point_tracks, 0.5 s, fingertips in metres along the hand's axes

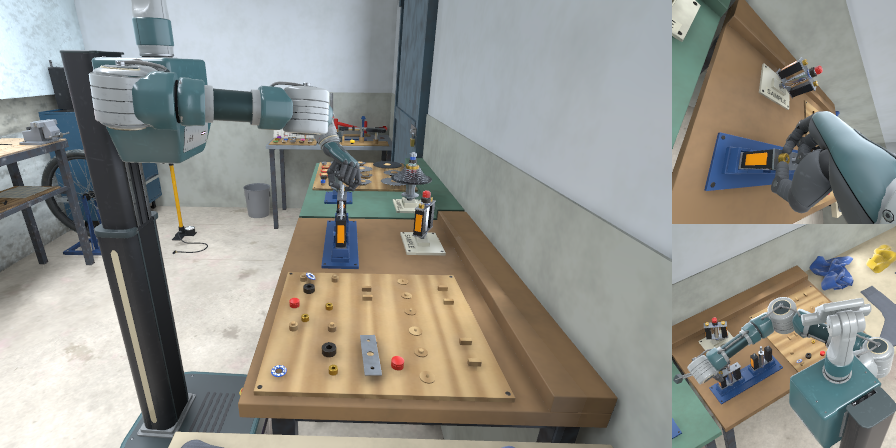R 16 -92 1098, -17 98 7, 88 19 -44, 3, tips 18 34 106, 18 60 108, 7 43 64, -9 41 58, -22 40 52. Base. Camera 440, 1 -92 -38
0: (347.9, 149.3, 1.089)
1: (337.1, 190.3, 1.103)
2: (344.1, 191.5, 1.093)
3 thumb: (0.018, 0.034, 0.106)
4 index: (0.018, 0.060, 0.108)
5 middle: (0.007, 0.043, 0.064)
6 ring: (-0.009, 0.041, 0.058)
7 little: (-0.022, 0.040, 0.052)
base: (0.000, 0.000, 0.000)

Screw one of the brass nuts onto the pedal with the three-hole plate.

0: (335.1, 149.4, 1.085)
1: (339.3, 191.7, 1.090)
2: (346.7, 190.2, 1.105)
3 thumb: (0.017, 0.032, 0.106)
4 index: (0.017, 0.063, 0.108)
5 middle: (0.007, 0.043, 0.065)
6 ring: (-0.010, 0.041, 0.057)
7 little: (-0.021, 0.040, 0.052)
